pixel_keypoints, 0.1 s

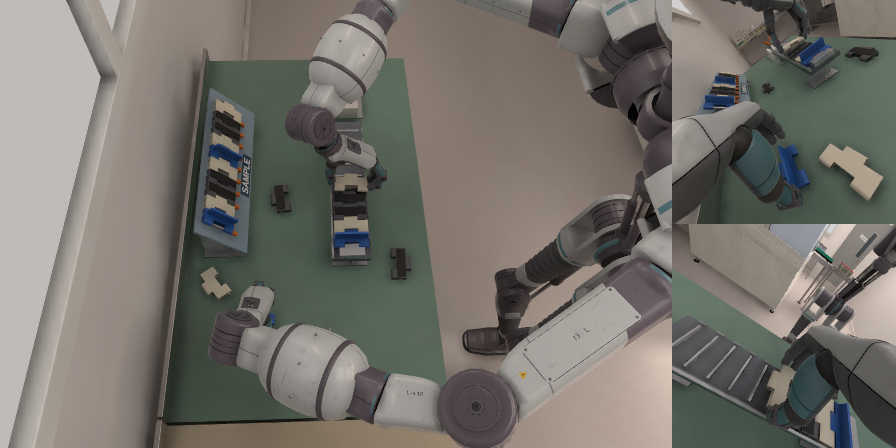R 39 -111 1448, -9 52 85, 100 2 9, 76, tips 22 9 153, 30 106 155, 6 106 155. L -162 225 1305, -1 52 85, -4 85 -52, 94, tips 21 -1 153, 30 -115 155, 6 -115 155. Base. Camera 1282, 1 -53 -85

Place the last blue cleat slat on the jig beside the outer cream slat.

R521388502499433502531434501t501526498i500484499m501489498 L423620515426686516431620512t500494500i500505500m500505500
